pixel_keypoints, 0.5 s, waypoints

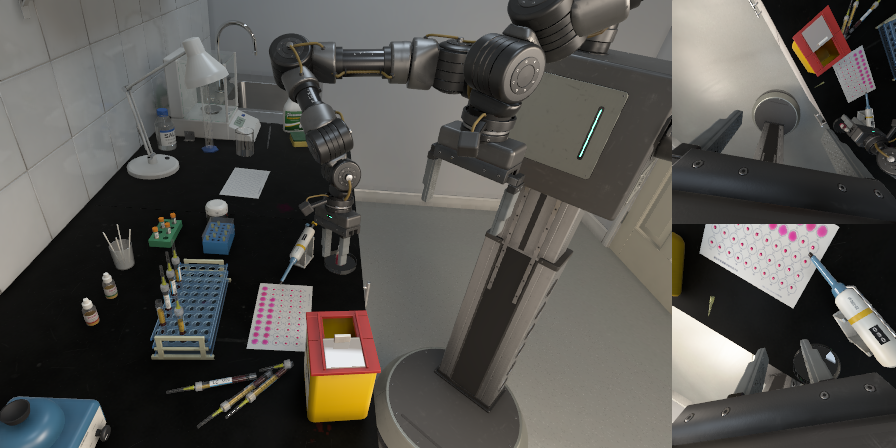R -5 77 1010, -8 93 37, -68 -32 66, 46. L 192 -23 636, -9 83 55, -71 -44 55, 110. Camera 705, 9 -83 -55

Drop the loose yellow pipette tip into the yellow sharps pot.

R482510380498592387491568407 L645365500
